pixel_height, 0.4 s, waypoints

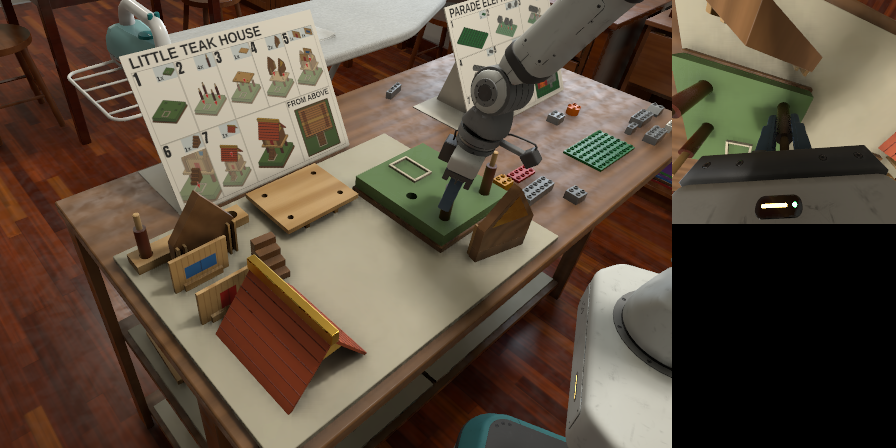R 226 560 723, -16 99 7, -43 -1 -90, 19. Base. Camera 651, 3 66 75, 100 -5 0

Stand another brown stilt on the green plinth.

R445206073500500500481 B500500500
